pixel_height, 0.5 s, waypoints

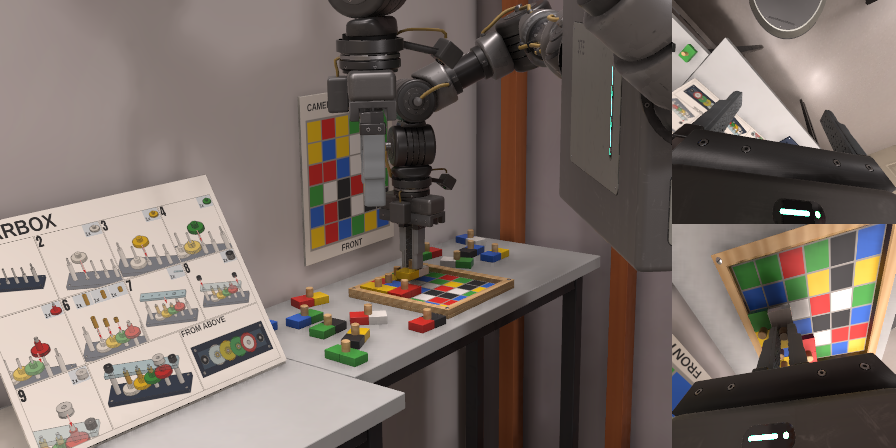R 121 488 1740, 0 100 0, 76 0 -64, 12. L 33 209 1056, 0 100 0, 0 0 -100, 110. Base. Camera 539, -1 23 97, 100 3 0

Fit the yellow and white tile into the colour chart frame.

R410267037500500500488 L372182330 B500500500
